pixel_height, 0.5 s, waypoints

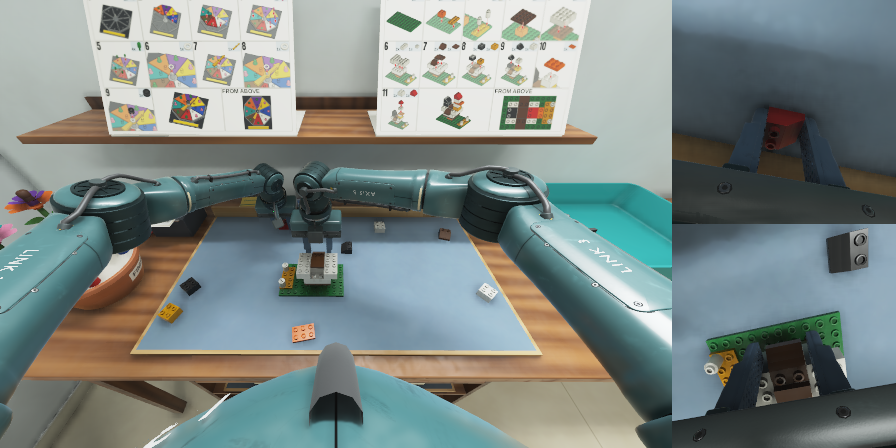R -44 436 381, 0 100 1, 100 0 -1, 41. L -169 486 538, -1 96 27, -100 0 -3, 31. Base. Head 0 42. Camera 510, 0 67 74, 100 0 0

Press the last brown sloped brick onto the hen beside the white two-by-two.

R335234120504504500500 L277222048509521500470 E501500
